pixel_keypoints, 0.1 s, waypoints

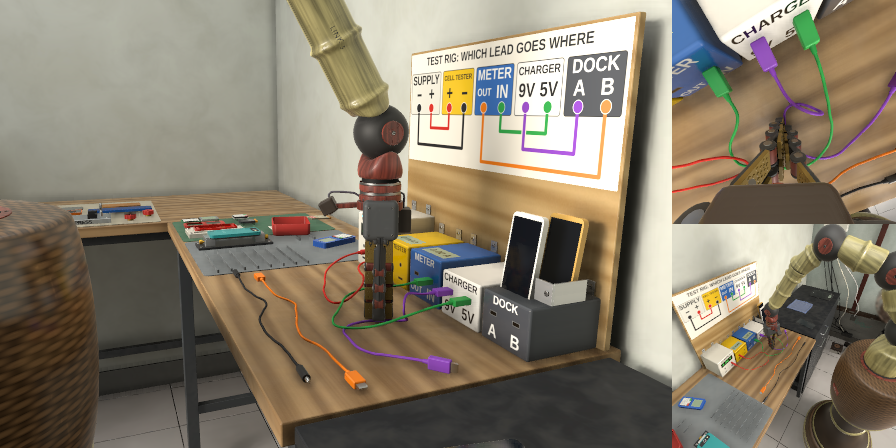R 68 135 877, 0 98 20, -5 20 -98, 0. Base. Camera 328, 0 -98 -20

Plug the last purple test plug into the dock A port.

R542513498541617509542629490 B500500500
